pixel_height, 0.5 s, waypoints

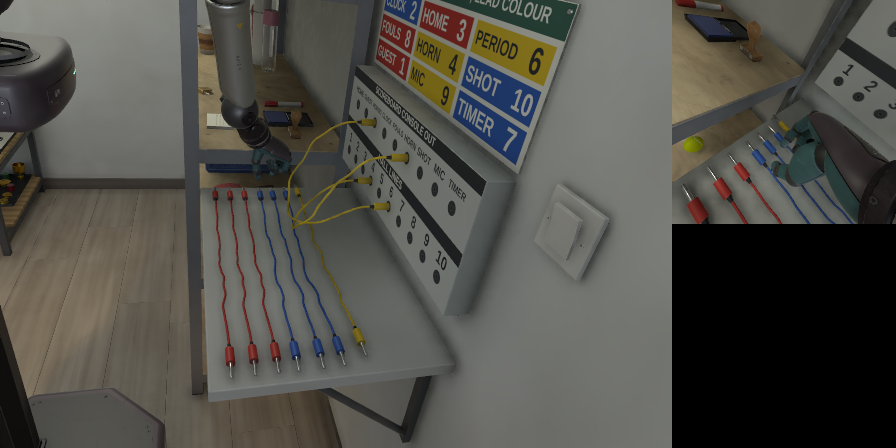R -108 522 1089, -15 97 19, 78 -1 62, 13, tips 15 27 124, 15 67 125, 7 43 74, -10 40 66, -22 39 60. Base. Camera 607, 7 51 86, 99 -13 0

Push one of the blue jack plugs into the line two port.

R282183054528536516501t500500500i499500500m500500500r500500500l500500500 B500500500
